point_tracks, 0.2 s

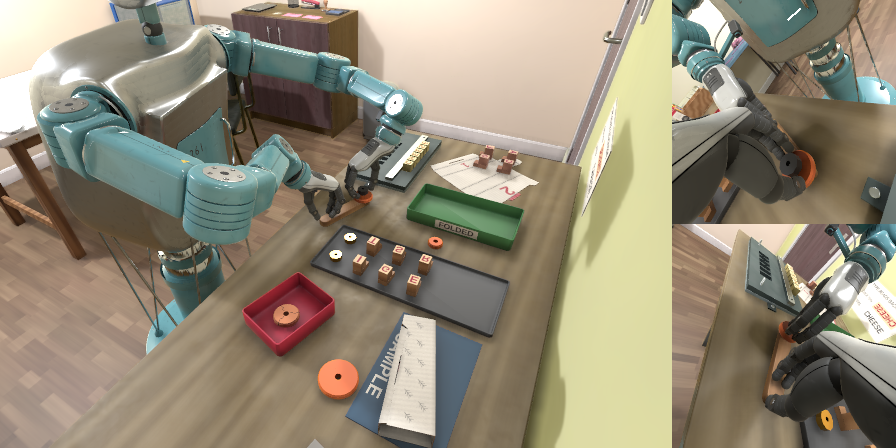R -30 -27 978, 4 77 63, 90 -31 32, 18, tips 15 30 124, 24 63 125, 6 64 125. L 70 -89 1026, 4 77 64, 84 -37 40, 33, tips 15 -23 124, 24 -71 125, 7 -71 126. Base. Camera 623, -3 -78 -63
0: (319.4, 169.9, 0.902)
1: (315.6, 214.4, 0.972)
2: (329.8, 209.6, 0.984)
3: (0.015, 0.030, 0.124)
4: (0.024, 0.063, 0.125)
5: (0.006, 0.064, 0.125)
10: (362.6, 146.4, 0.950)
11: (370.6, 184.8, 1.037)
12: (353.8, 191.8, 1.016)
13: (0.015, -0.023, 0.124)
14: (0.024, -0.071, 0.125)
15: (0.007, -0.071, 0.126)
base: (0.000, 0.000, 0.000)

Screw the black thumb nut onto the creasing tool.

0: (319.8, 172.8, 0.906)
1: (314.6, 217.3, 0.974)
2: (330.0, 212.4, 0.988)
4: (0.025, 0.068, 0.127)
5: (0.007, 0.065, 0.126)
10: (363.3, 146.1, 0.951)
11: (366.9, 183.0, 1.045)
12: (358.1, 193.6, 1.008)
